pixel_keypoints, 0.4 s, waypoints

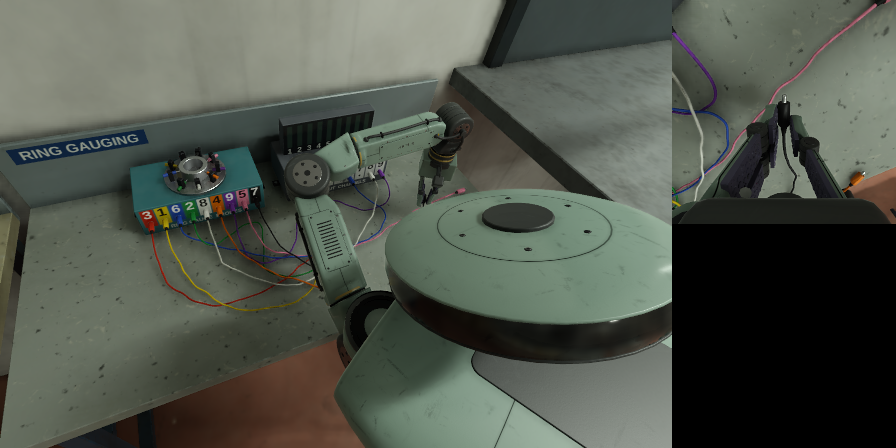R 248 -74 1021, -8 64 76, 98 19 -7, 13. Base. Camera 792, 8 -64 -76

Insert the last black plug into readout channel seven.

R557389520545440515551439522 B500500500
